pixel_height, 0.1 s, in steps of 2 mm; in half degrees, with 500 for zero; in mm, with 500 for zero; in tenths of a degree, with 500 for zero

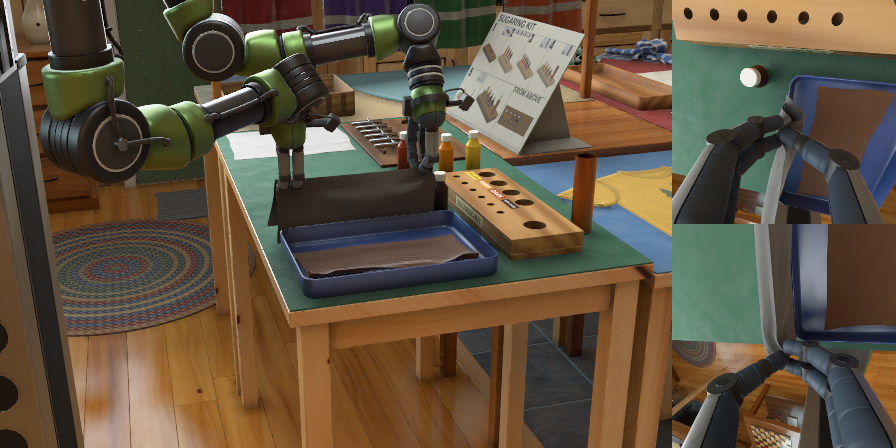R -97 465 1408, -7 95 30, 22 31 -92, 0, tips 0 -5 141, 12 8 145, -12 6 144. L 140 465 1466, -4 99 15, 23 15 -96, 0, tips 0 3 141, 12 -9 144, -12 -8 144. Base. Camera 1389, -1 36 93, 100 3 0

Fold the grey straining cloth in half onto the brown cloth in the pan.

R286180462500500500501t500518490i500482491m500485493 L422166462t500484490i500515493m500517492 B500500500
